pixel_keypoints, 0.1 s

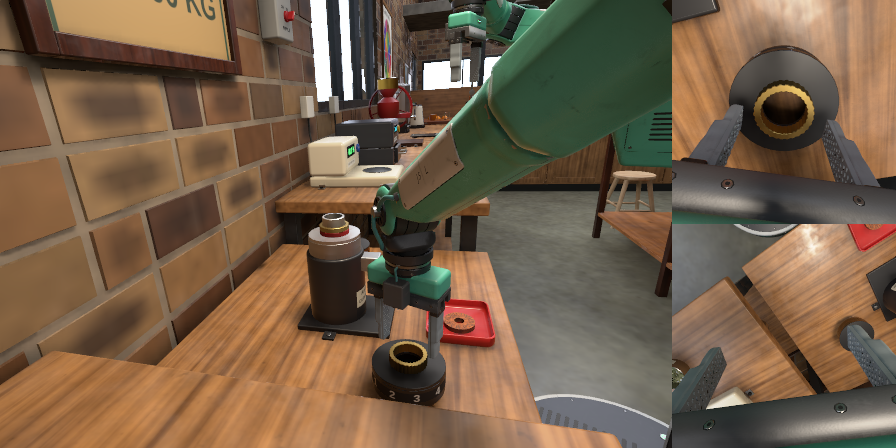R 292 -333 821, 7 95 31, -61 29 -74, 110. L 110 175 556, 7 95 32, 79 15 -59, 72. Camera 429, -6 -95 -32

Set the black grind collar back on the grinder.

R630190500637279500617278500 L570568503
